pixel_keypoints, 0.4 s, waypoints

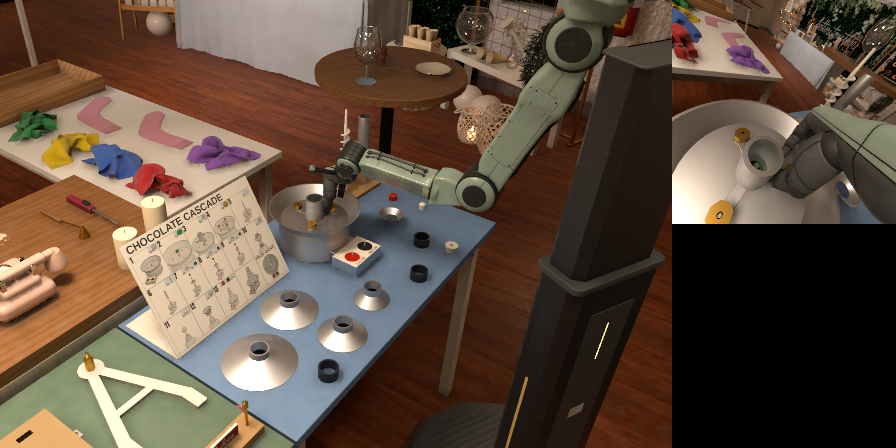R -27 -58 1848, -19 82 54, -7 -56 82, 13, tips 21 35 148, 20 81 150, 8 52 89, -13 48 80. Base. Camera 1113, 3 -83 -56

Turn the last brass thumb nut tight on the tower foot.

R498419498490476496490464500t499496501i500500500m500500500r500500500 B500500500
